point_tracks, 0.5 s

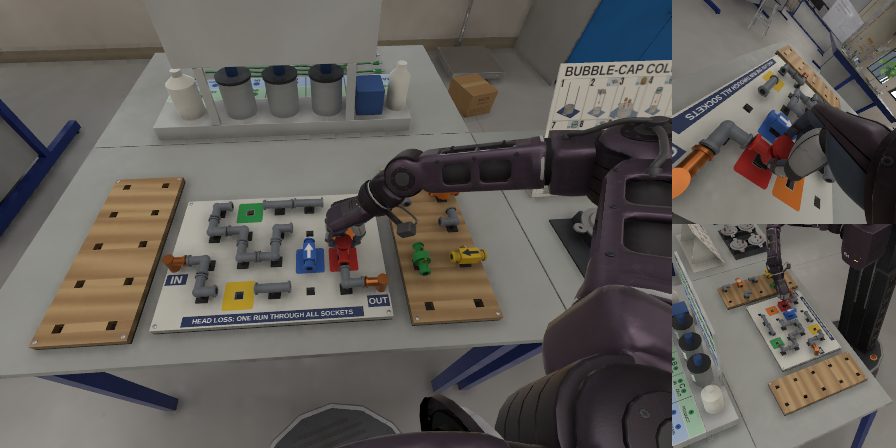R 13 39 601, -2 61 79, -100 2 -4, 13, tips 13 20 104, 13 54 105, 5 37 58, -8 34 52, -18 34 46. Base. Head -18 53. Camera 559, 0 -61 -79
0: (344.0, 202.9, 0.505)
1: (349.8, 242.8, 0.601)
2: (333.1, 243.3, 0.600)
3: (0.013, 0.020, 0.104)
4: (0.013, 0.054, 0.105)
5: (0.005, 0.037, 0.058)
6: (-0.008, 0.034, 0.052)
7: (-0.018, 0.034, 0.046)
base: (0.000, 0.000, 0.000)
head: (-0.320, 0.917)

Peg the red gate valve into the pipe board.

0: (344.1, 206.0, 0.512)
1: (346.6, 245.0, 0.608)
2: (336.5, 245.3, 0.607)
3: (0.013, 0.023, 0.104)
4: (0.014, 0.050, 0.104)
6: (-0.008, 0.034, 0.051)
7: (-0.017, 0.034, 0.047)
